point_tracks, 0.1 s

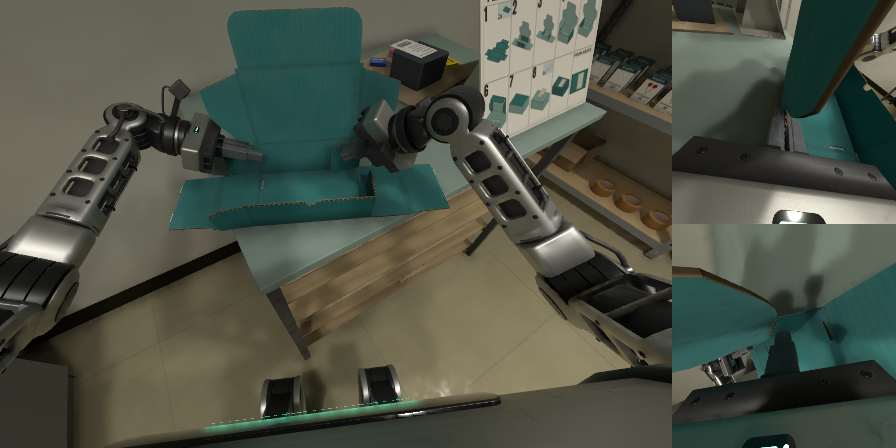R 24 -137 504, -64 4 76, 66 53 53, 0. L -158 -140 515, 93 13 34, 10 81 -58, 2. Base. Head -6 54. Camera 389, 0 -59 -81
0: (398.4, 133.8, 0.413)
1: (344.0, 149.1, 0.499)
2: (350.5, 156.0, 0.510)
10: (188.1, 138.4, 0.474)
11: (255.4, 156.6, 0.508)
12: (256.3, 149.3, 0.522)
base: (0.000, 0.000, 0.000)
head: (-0.105, 0.943)

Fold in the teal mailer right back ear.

0: (410.2, 138.0, 0.406)
1: (353.0, 152.8, 0.493)
2: (359.4, 159.8, 0.503)
10: (189.1, 139.3, 0.476)
11: (256.2, 157.1, 0.511)
12: (256.9, 150.5, 0.522)
